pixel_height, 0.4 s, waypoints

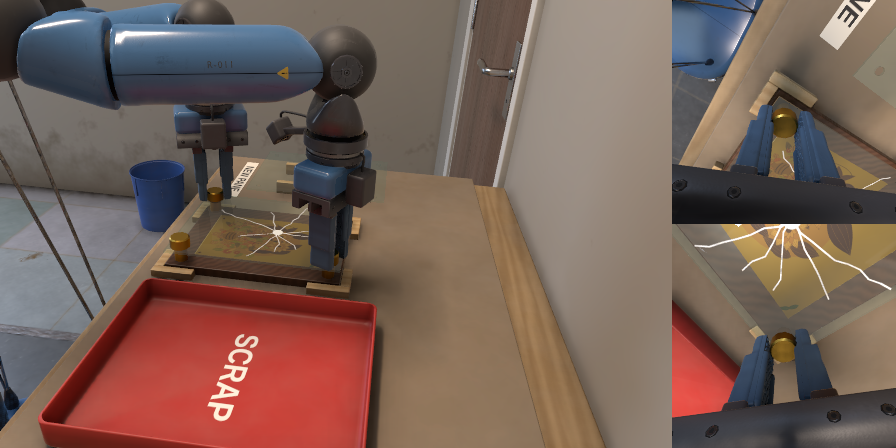R 10 337 554, 0 100 0, 51 0 86, 23. L -160 336 714, 0 100 0, 96 0 29, 23. Base. Camera 401, 3 47 88, 100 -5 0

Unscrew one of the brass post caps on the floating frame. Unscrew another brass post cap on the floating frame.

R328250065500398500492 L214188065500398500490 B500500500
